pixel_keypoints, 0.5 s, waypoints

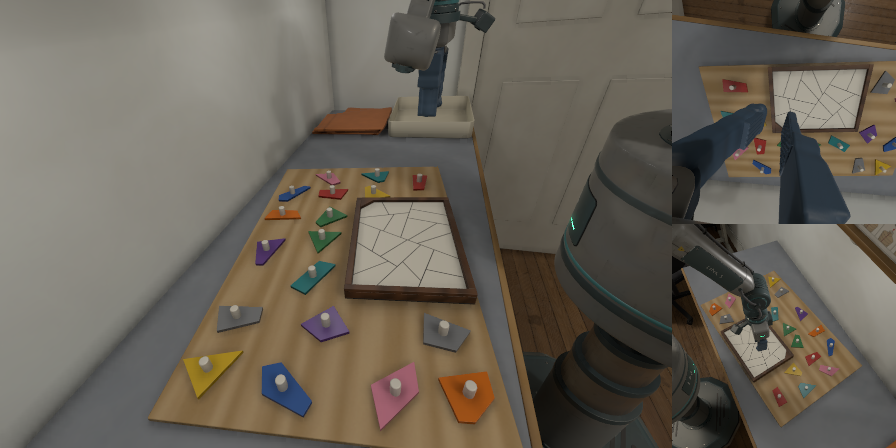R 169 -212 565, 8 80 59, -43 57 -70, 23. Base. Camera 428, -8 -80 -59

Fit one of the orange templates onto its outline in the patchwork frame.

R627275184612405239614425215 B500500500
